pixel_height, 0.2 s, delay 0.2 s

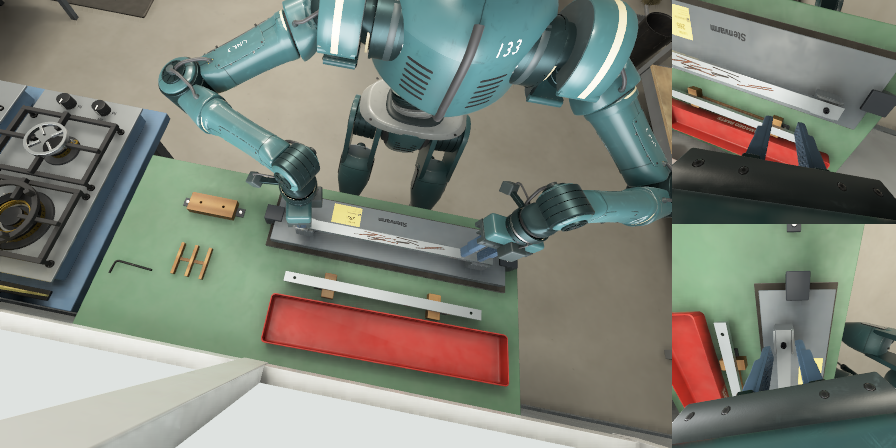R -39 647 263, 0 100 0, -3 0 100, 32. L 337 624 174, -24 96 -11, 96 22 -17, 32. Base. Camera 770, 6 93 35, 100 -6 0

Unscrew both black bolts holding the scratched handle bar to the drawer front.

R301216114500500500500 L488253120504557470500 B500500500
